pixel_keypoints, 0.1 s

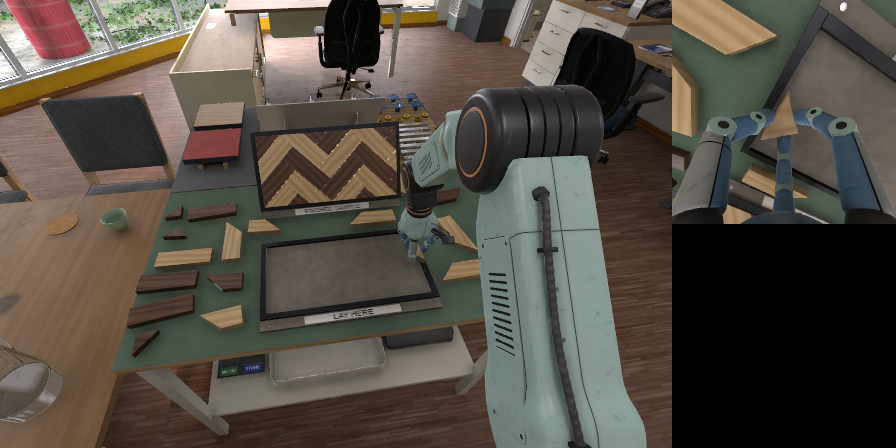R 214 69 845, 12 68 72, -98 19 -1, 26, tips 0 -21 147, 18 11 147, -18 10 146. Base. Camera 722, 0 -69 -72

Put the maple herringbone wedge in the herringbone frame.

R581493500583536502573539502t500504498i496497497m504497498
